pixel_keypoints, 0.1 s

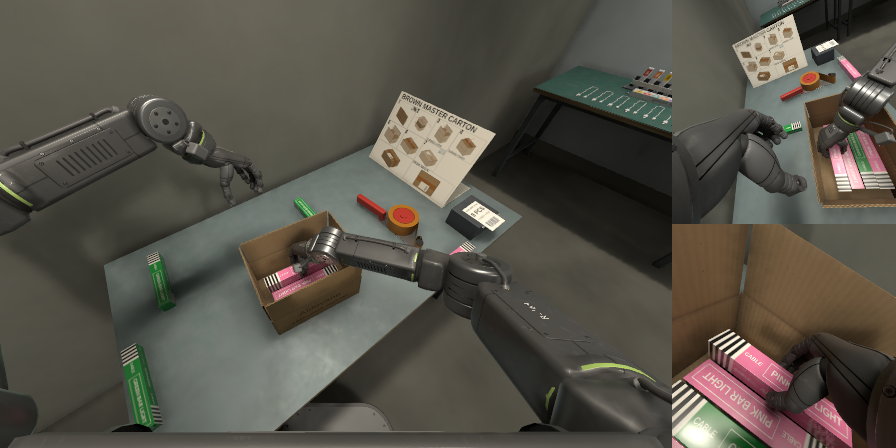R -110 127 723, -18 76 63, -57 -60 56, 28, tips 13 16 104, 17 57 105, 3 57 105, -11 55 102, -23 53 92. L -198 -65 546, 9 83 55, -60 49 -63, 56, tips 13 -5 105, 18 -73 105, 3 -74 105, -11 -74 102, -23 -75 92. Base. Head 0 50. Camera 704, 0 -64 -77

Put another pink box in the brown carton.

R466526522466574526460562514t500508499i500496499m500499499r500499500l500499500 L391372500396465504422446496t500500500i500500500m500500500r500500500l500500500 B500500500
